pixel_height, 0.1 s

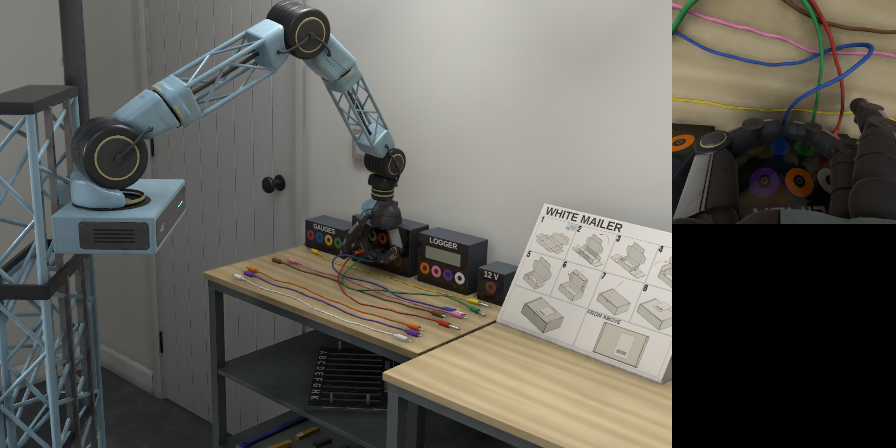R 120 713 2267, -4 100 9, -76 -9 64, 0, tips 0 -12 159, 30 95 176, 0 9 161, -30 105 172. Base. Camera 757, 0 26 97, 100 -1 0

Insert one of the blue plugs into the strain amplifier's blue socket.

R377258044500500500504t500494498i500520489m500506498r500513490 B500500500
